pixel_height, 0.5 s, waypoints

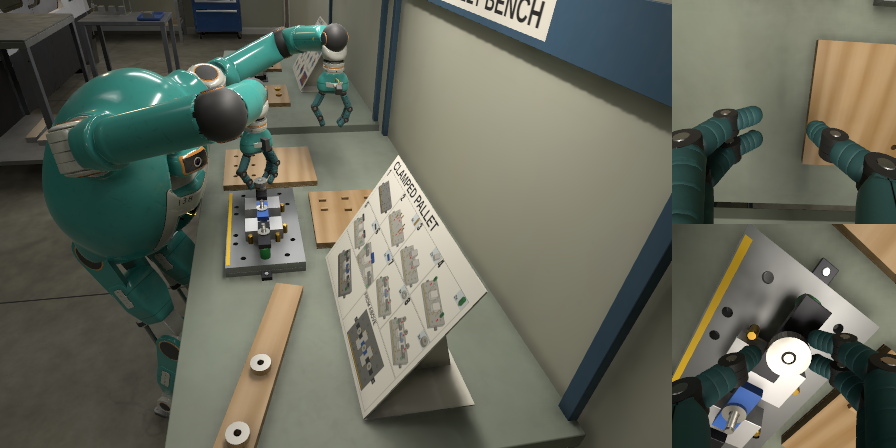R -186 570 1030, 0 100 1, 67 -1 74, 38, tips 0 -27 145, 12 27 146, -12 28 147. L 2 488 1264, -1 100 0, -98 -1 -18, 36, tips 0 28 146, 12 -26 146, -12 -26 147. Base. Camera 663, 2 56 83, 100 -3 0

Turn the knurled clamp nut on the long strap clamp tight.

R259180094499374500501t500499501i500500500m500500500 L331120176500500500501t500500500i500500500m500500500 B500500500
